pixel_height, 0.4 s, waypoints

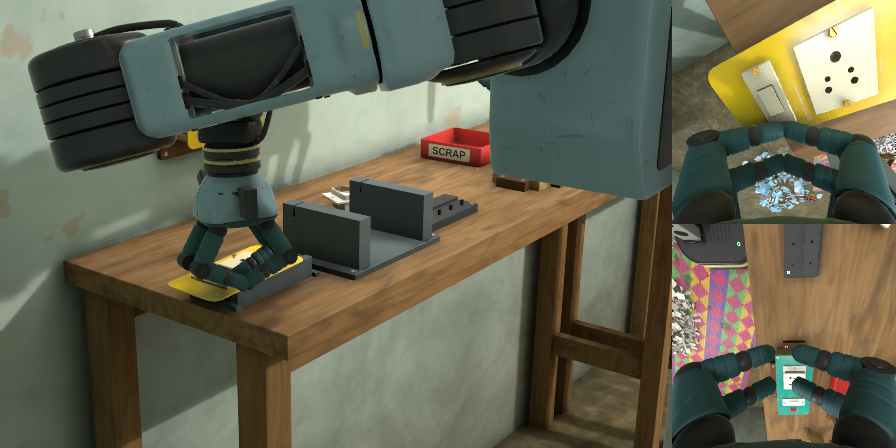R 265 290 1483, 0 100 0, -79 0 62, 14, tips 19 -15 109, 19 15 109, -19 15 109, -19 -15 110. L -102 409 1025, 4 100 -8, 89 0 45, 0, tips 19 5 108, 19 -7 108, -19 -5 108, -19 5 107. Base. Camera 434, 0 31 95, 100 0 0

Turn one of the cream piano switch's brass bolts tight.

R515103144500500500499t500500500i500500500m500500500r500500500 L239289029500492499500t500501500i500499500m500499500r500501500 B499500500
